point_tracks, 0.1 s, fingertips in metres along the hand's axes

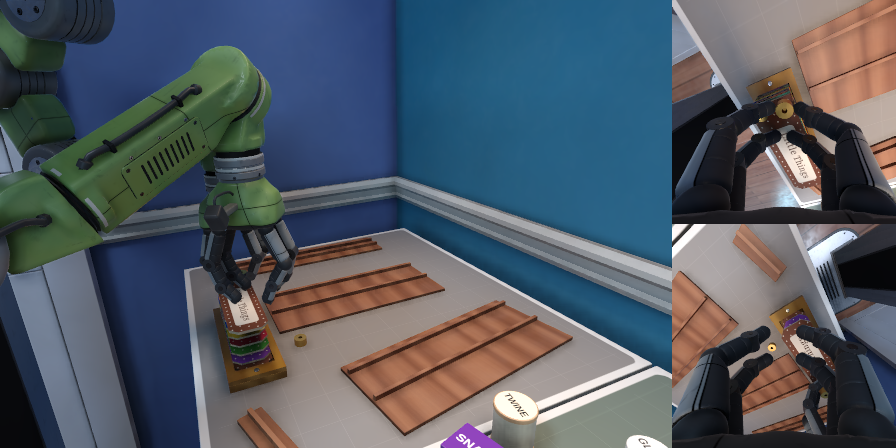R -108 84 551, 6 95 31, -99 1 16, 28, tips 18 -22 147, 18 22 147, -18 22 146, -18 -22 147. L -166 88 697, 6 95 32, 100 -4 -6, 19, tips 18 18 147, 18 -17 147, -18 -10 144, -18 11 144. Base. Camera 386, -5 -95 -31
0: (243.5, 199.6, 0.513)
1: (272.0, 286.1, 0.547)
2: (237.9, 285.4, 0.554)
3 thumb: (0.018, -0.022, 0.147)
4 index: (0.018, 0.022, 0.147)
5 middle: (-0.018, 0.022, 0.146)
6 ring: (-0.018, -0.022, 0.147)
10: (227.4, 206.9, 0.659)
11: (248.7, 274.1, 0.696)
12: (226.0, 274.9, 0.698)
13 thumb: (0.018, 0.018, 0.147)
14 index: (0.018, -0.017, 0.147)
15 middle: (-0.018, -0.010, 0.144)
16 ring: (-0.018, 0.011, 0.144)
base: (0.000, 0.000, 0.000)

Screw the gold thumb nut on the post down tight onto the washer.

0: (243.9, 199.7, 0.513)
1: (272.2, 286.1, 0.547)
2: (238.2, 285.4, 0.555)
4 index: (0.018, 0.021, 0.147)
5 middle: (-0.018, 0.022, 0.147)
6 ring: (-0.018, -0.021, 0.147)
10: (233.9, 206.4, 0.662)
11: (255.1, 270.7, 0.709)
12: (231.0, 276.9, 0.690)
13 thumb: (0.018, 0.019, 0.146)
14 index: (0.018, -0.019, 0.147)
15 middle: (-0.018, -0.014, 0.145)
16 ring: (-0.018, 0.014, 0.145)
